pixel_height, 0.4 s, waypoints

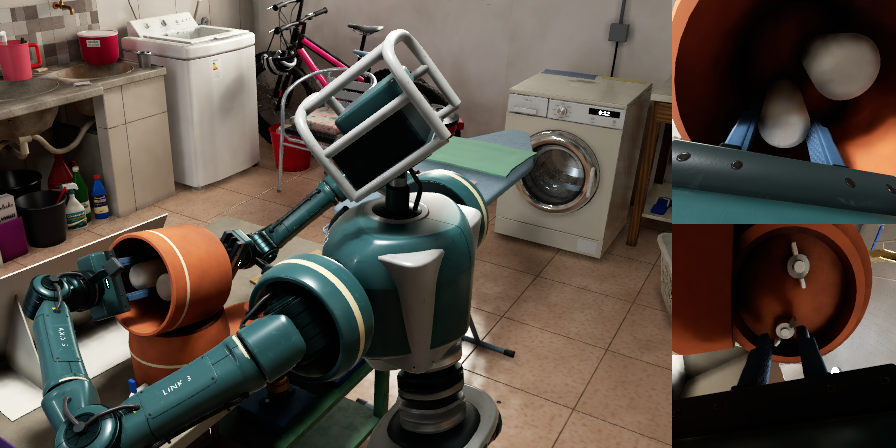R -277 654 1239, -54 -23 -81, 45 -89 -4, 29. L -348 620 1131, 53 24 81, 29 85 -44, 48. Base. Camera 865, 0 41 91, 100 0 0

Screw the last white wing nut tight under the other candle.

R195263213550521574500 L144273248444476416497 B500500500
